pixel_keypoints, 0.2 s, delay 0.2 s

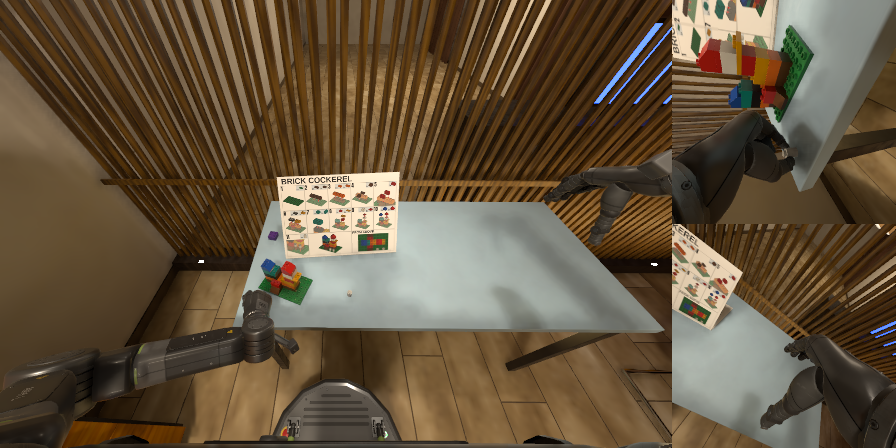R 468 -16 444, 0 69 73, 0 -73 69, 96, tips 15 -12 123, 21 106 124, 4 106 125, -13 107 122, -28 104 102. L -261 269 689, -63 44 64, -19 72 -67, 2, tips 15 -35 124, 16 -60 125, 7 -44 73, -10 -40 65, -21 -39 58. Base. Head 0 46. Camera 706, 0 -69 -73

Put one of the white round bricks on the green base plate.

R790406500 L432614490413630496416623487t502483494i503517494m500500496r500500496l501499496 B500500500 E500500
